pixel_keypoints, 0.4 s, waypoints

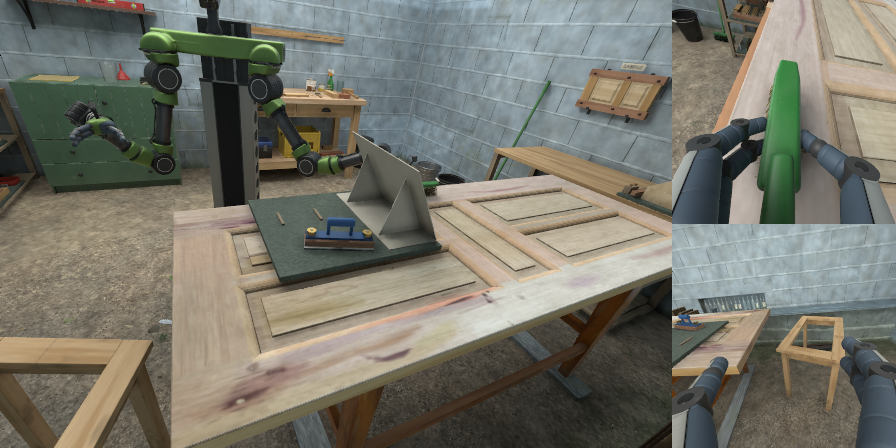R -826 -293 1077, 43 63 -65, -89 16 -44, 124, tips 0 -71 146, 12 70 147, -12 70 146. L 368 -170 1397, 65 47 60, 42 44 -79, 25, tips 0 22 145, 12 -25 145, -12 -16 145. Base. Camera 1373, 10 -86 -51

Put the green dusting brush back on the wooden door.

R266352500290372502236375498t500500500i500501500m500500500 L566421501584447497576440505t500508500i500492501m500491501 B500500500
